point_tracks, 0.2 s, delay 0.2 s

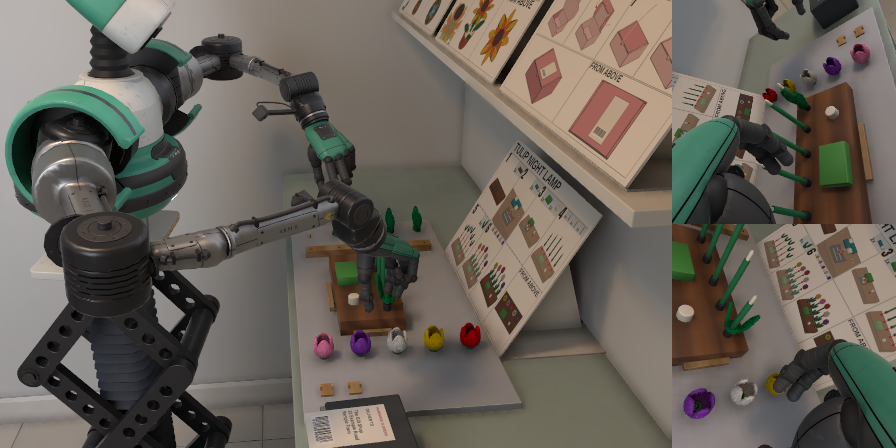R 73 114 1142, 2 91 40, 65 -32 69, 47, tips 15 16 125, 24 77 125, 6 78 126, -10 40 66, -21 39 59. L -11 -65 1440, 12 90 42, -51 -31 81, 54, tips 15 -12 124, 24 -81 125, 7 -81 125, -10 -40 66, -21 -39 59. Base. Camera 723, -2 -91 -40
0: (381.2, 225.9, 1.093)
1: (367.8, 303.1, 1.118)
2: (393.3, 286.7, 1.165)
3: (0.015, 0.016, 0.125)
4: (0.024, 0.077, 0.125)
5: (0.006, 0.078, 0.126)
6: (-0.010, 0.040, 0.066)
7: (-0.021, 0.039, 0.059)
10: (322.0, 133.5, 1.390)
11: (320.6, 185.6, 1.469)
12: (339.1, 195.5, 1.410)
13: (0.015, -0.012, 0.124)
14: (0.024, -0.081, 0.125)
15: (0.007, -0.081, 0.125)
16: (-0.010, -0.040, 0.066)
17: (-0.021, -0.039, 0.059)
base: (0.000, 0.000, 0.000)

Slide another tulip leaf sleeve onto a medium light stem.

0: (381.3, 226.0, 1.093)
1: (367.9, 303.1, 1.118)
2: (393.4, 286.8, 1.165)
3: (0.016, 0.015, 0.125)
5: (0.006, 0.079, 0.125)
7: (-0.021, 0.040, 0.058)
10: (320.8, 118.8, 1.488)
11: (324.4, 167.2, 1.571)
12: (333.7, 177.8, 1.505)
15: (0.007, -0.080, 0.125)
